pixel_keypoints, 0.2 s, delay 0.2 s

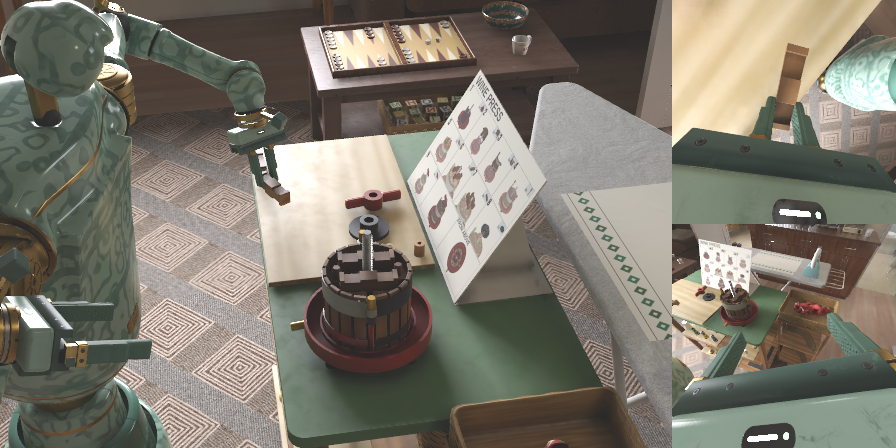R -245 120 1060, 83 4 56, 53 26 -81, 110. L -147 -97 1977, 20 91 36, -82 35 -44, 23. Base. Camera 1172, -3 -80 -60

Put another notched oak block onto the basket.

R178660500 L426359461434445465442441459 B500500500
